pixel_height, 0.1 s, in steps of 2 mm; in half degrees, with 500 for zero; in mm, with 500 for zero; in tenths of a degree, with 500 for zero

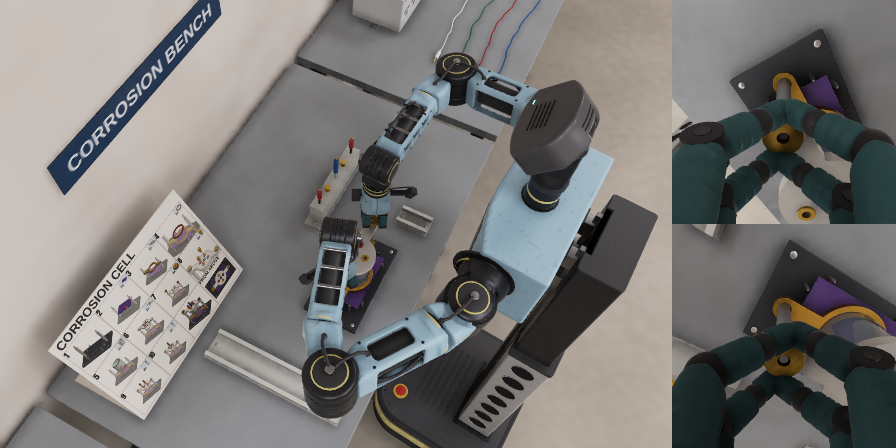R 119 1314 772, 1 100 0, 4 0 -100, 0, tips 20 2 126, 19 8 132, -19 -1 127, -19 -8 132. L 34 1315 605, 0 100 0, -55 1 83, 0, tips 19 5 128, 19 -2 129, -19 -5 131, -19 0 128. Base. Camera 2329, 2 87 50, 100 -3 0

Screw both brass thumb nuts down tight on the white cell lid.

R371218507501567500500t498523483i500456459m500465466r500544459 L335282508500564500500t499475482i500537464m500542459r500464465 B500500500
